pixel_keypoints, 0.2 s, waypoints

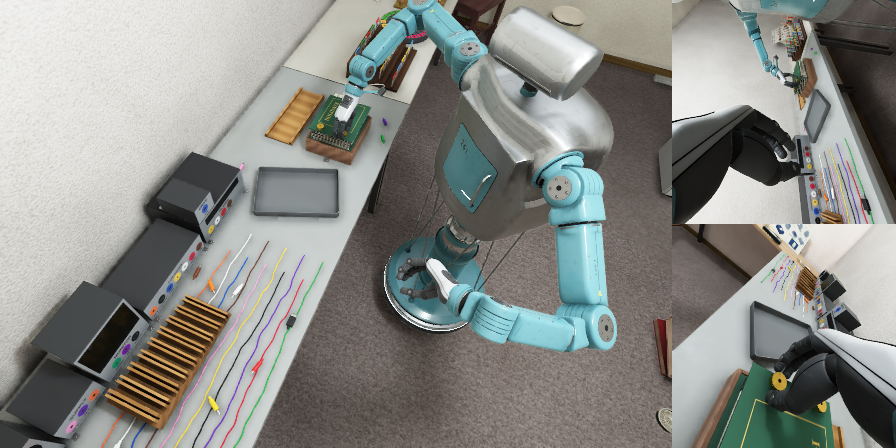R 29 -327 1400, -5 55 83, -58 66 -47, 28, tips 15 25 124, 24 68 125, 7 68 125. L 157 135 894, -71 28 64, 4 93 -36, 15, tips 15 -32 125, 24 -62 125, 6 -62 126. Base. Camera 1110, 5 -55 -83

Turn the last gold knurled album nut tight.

R510322500509354503504370496t500500500i500500500m500500500 L615571500t500500501i500500500m500500500
